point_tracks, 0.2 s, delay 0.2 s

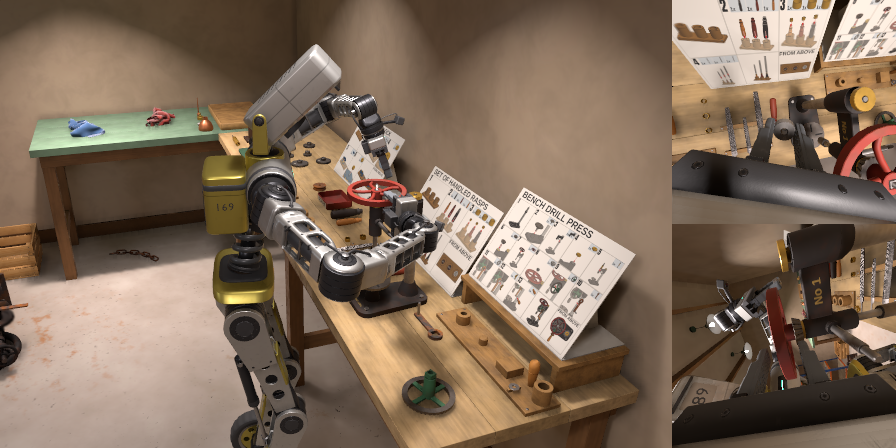R 138 -55 1584, -34 -41 85, -1 90 43, 40. L 155 -156 1797, 35 87 35, -1 38 -92, 26. Base. Camera 1005, 1 -90 -44
0: (407.1, 220.9, 1.482)
1: (387.7, 191.9, 1.571)
2: (386.6, 212.7, 1.597)
10: (373.7, 134.2, 1.754)
11: (387.3, 173.3, 1.775)
12: (386.3, 168.6, 1.818)
base: (0.000, 0.000, 0.000)

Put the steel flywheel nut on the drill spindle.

0: (407.1, 221.0, 1.482)
1: (387.8, 191.9, 1.570)
2: (386.8, 212.7, 1.596)
10: (374.0, 122.2, 1.645)
11: (387.1, 163.5, 1.678)
12: (378.9, 162.0, 1.707)
